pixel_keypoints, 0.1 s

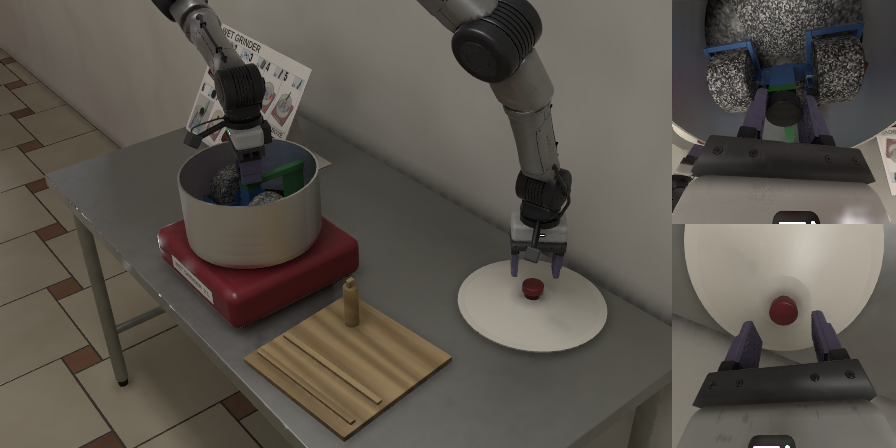R 363 78 1482, 5 84 54, -99 -3 14, 62. L -166 -101 1543, 4 84 55, -32 -51 80, 39. Base. Camera 987, -4 -84 -55

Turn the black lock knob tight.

R702479500 L407333500418404504408433496 B500500500
